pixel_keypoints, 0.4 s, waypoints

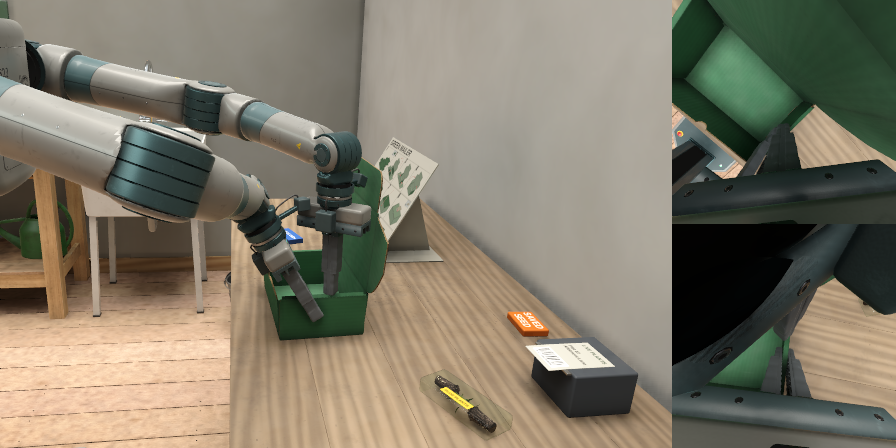R -42 166 1090, 45 81 37, 23 30 -93, 8. L -10 120 1091, -4 95 30, 91 16 -39, 0. Base. Camera 542, 5 -95 -30

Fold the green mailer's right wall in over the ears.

R447566503476635501478643506 L496522507498612507489609507 B500500500
